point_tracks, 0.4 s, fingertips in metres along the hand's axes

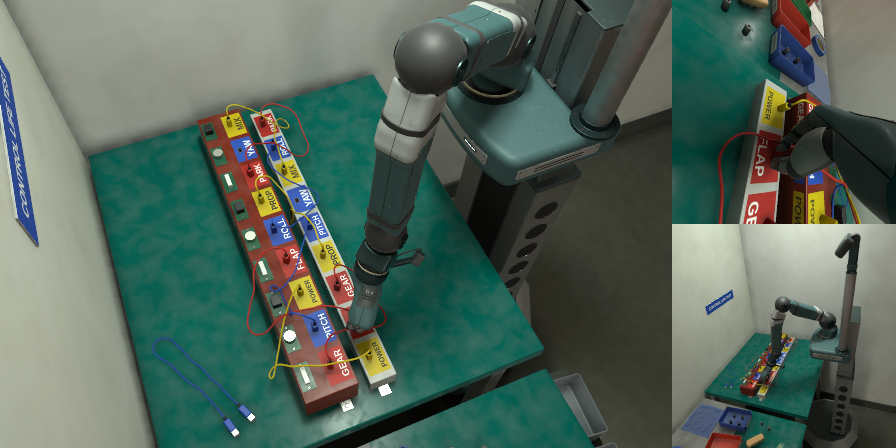R 39 192 1274, -21 34 91, -19 90 -38, 1, tips 13 35 124, 16 58 125, 7 45 63. Base. Camera 1226, 0 -55 -83
0: (369.7, 304.3, 1.164)
1: (355.2, 312.8, 1.278)
2: (353.4, 322.7, 1.270)
3 thumb: (0.013, 0.035, 0.124)
4 index: (0.016, 0.058, 0.125)
5 middle: (0.007, 0.045, 0.063)
base: (0.000, 0.000, 0.000)

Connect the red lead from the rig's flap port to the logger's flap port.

0: (368.2, 304.2, 1.173)
1: (354.5, 312.3, 1.287)
2: (352.7, 321.8, 1.279)
3 thumb: (0.018, 0.062, 0.114)
4 index: (0.021, 0.032, 0.114)
base: (0.000, 0.000, 0.001)
